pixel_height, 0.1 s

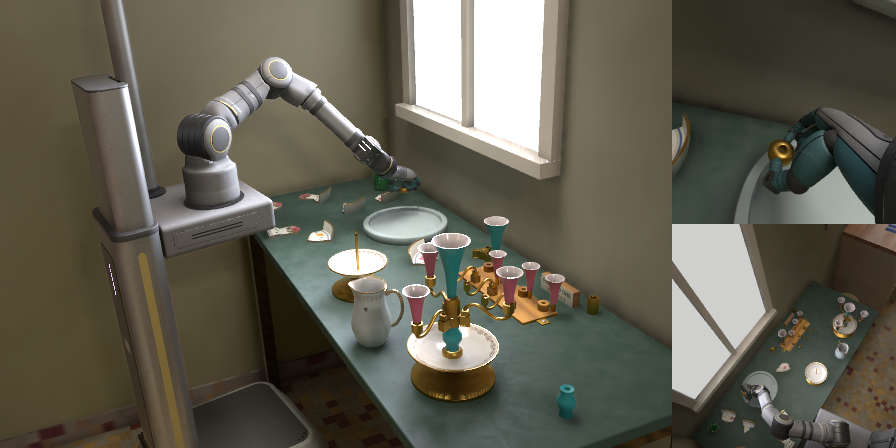R 148 682 1864, -1 88 47, 100 0 1, 15, tips 14 20 91, 14 57 92, 5 38 53. Base. Camera 761, -3 38 92, 100 7 0

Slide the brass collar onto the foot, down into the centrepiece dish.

R398191099500500501485t500506498i501491497m500499501 B500500500
